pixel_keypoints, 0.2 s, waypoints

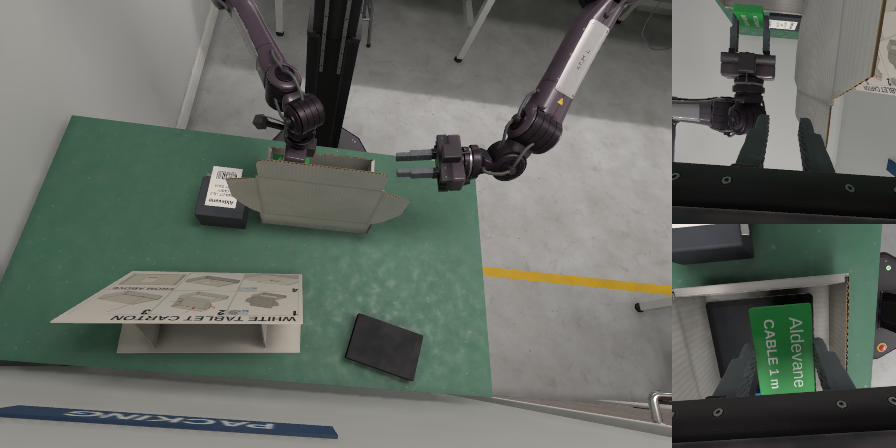R -115 -152 917, -24 34 91, 7 -93 36, 53. L 139 -125 759, -99 2 11, -2 92 -39, 28. Base. Camera 931, 11 -36 -93

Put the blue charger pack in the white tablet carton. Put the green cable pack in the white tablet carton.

R468377509460432509462400506 L630429488572440470571409470 B500500500
